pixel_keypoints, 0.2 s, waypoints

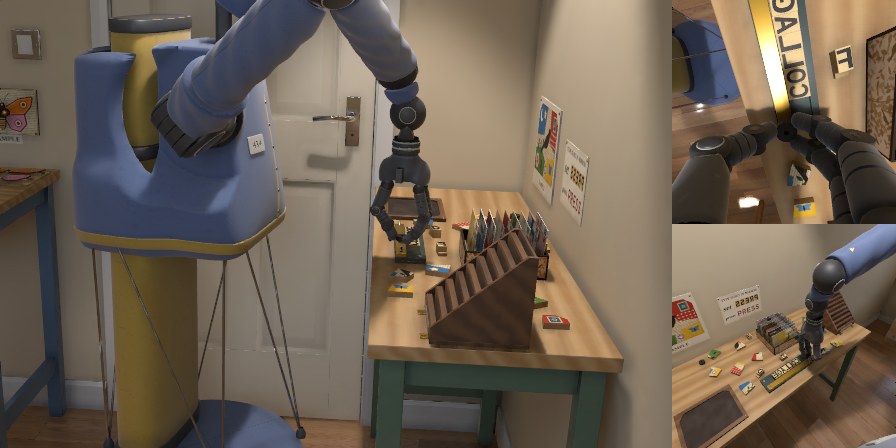R 143 18 1841, -3 96 28, 95 12 -30, 15, tips 0 -19 176, 15 18 178, -15 18 178. Base. Camera 1414, 3 -96 -28

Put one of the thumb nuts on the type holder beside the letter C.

R567436500559514499568515502t500511496i500491497m500491497 B500500500
